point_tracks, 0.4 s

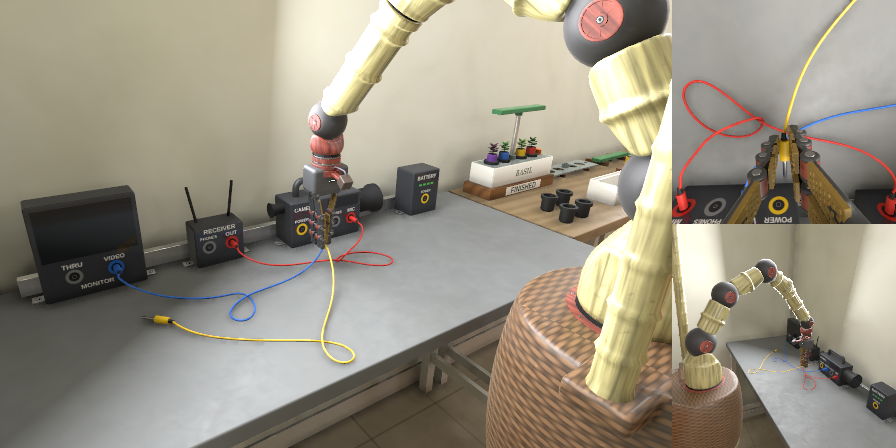R -31 31 1091, -5 90 43, -82 21 -53, 12. Base. Camera 529, 2 -92 -39
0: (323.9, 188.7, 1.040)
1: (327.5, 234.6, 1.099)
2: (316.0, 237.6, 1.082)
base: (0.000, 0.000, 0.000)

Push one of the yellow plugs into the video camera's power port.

0: (322.2, 190.5, 1.071)
1: (323.7, 235.6, 1.127)
2: (316.8, 237.4, 1.117)
